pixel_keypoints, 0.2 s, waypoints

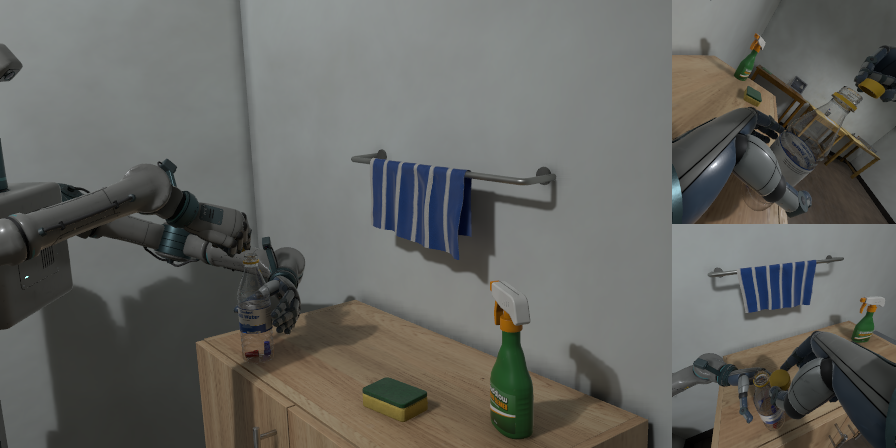R -190 40 1366, 9 58 81, 100 -3 -9, 6, tips 16 30 121, 15 71 123, 7 32 70, -8 29 65, -17 31 56. L -154 175 1454, -62 42 -67, -76 -9 65, 90, tips 15 5 122, 21 -99 120, 4 -100 123, -12 -101 120, -28 -98 100. Camera 561, -5 -98 -21

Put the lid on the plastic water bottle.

R384473500393531500403530500t501513496i502486497m500500501r500500499l500500501 L459589498402625496437639499t500500500i500499500m500499500r500500500l500500500
